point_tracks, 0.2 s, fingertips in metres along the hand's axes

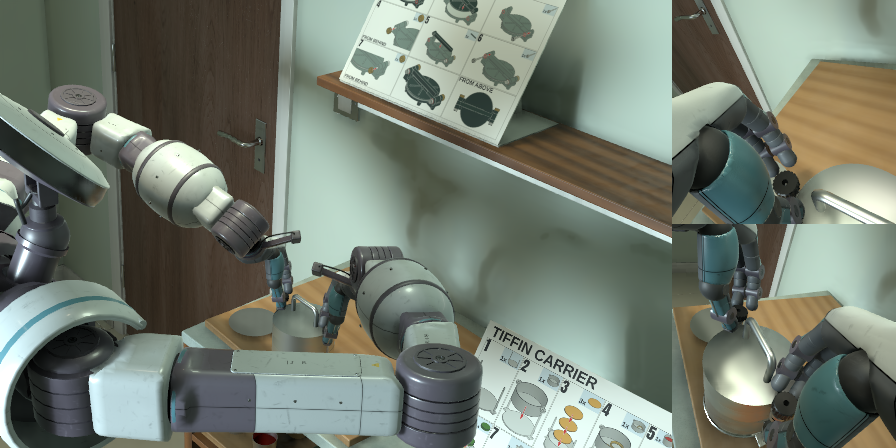R -12 205 1927, -32 84 45, 5 -45 89, 32, tips 21 32 153, 34 84 155, 9 85 154. L -113 144 2029, 19 87 45, -1 46 -89, 33, tips 22 -32 153, 34 -85 155, 9 -85 154. Base. Camera 2075, 7 -88 -47
0: (348.5, 277.9, 1.873)
1: (328.0, 335.0, 1.904)
2: (329.6, 320.4, 1.950)
3 thumb: (0.021, 0.032, 0.153)
4 index: (0.034, 0.084, 0.155)
5 middle: (0.009, 0.085, 0.154)
10: (266.9, 242.7, 1.974)
11: (279.3, 299.6, 2.005)
12: (280.7, 286.1, 2.052)
13 thumb: (0.022, -0.032, 0.153)
14 index: (0.034, -0.085, 0.155)
15 middle: (0.009, -0.085, 0.154)
base: (0.000, 0.000, 0.000)

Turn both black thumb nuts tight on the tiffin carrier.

0: (349.4, 277.8, 1.874)
1: (329.0, 333.8, 1.908)
2: (330.1, 321.6, 1.947)
3 thumb: (0.021, 0.037, 0.153)
4 index: (0.034, 0.079, 0.155)
5 middle: (0.009, 0.081, 0.154)
10: (266.8, 243.2, 1.973)
11: (279.5, 298.9, 2.008)
12: (280.4, 287.6, 2.047)
13 thumb: (0.022, -0.036, 0.153)
14 index: (0.034, -0.080, 0.155)
15 middle: (0.009, -0.080, 0.154)
